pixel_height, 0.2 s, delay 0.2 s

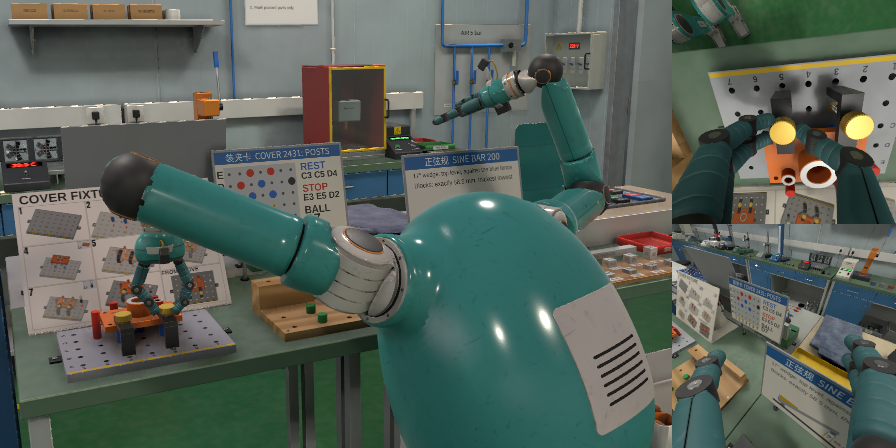R 264 143 1712, -77 42 49, 49 -11 86, 126, tips 0 -75 146, 12 74 147, -12 74 147. L -325 458 1311, 3 100 2, -96 3 -29, 22, tips 0 20 145, 12 -18 146, -12 -19 146. Base. Camera 547, 0 23 97, 100 1 0

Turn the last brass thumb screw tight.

R450113403 L165303089501612500485t500488496i500509497m500511496 B500500500
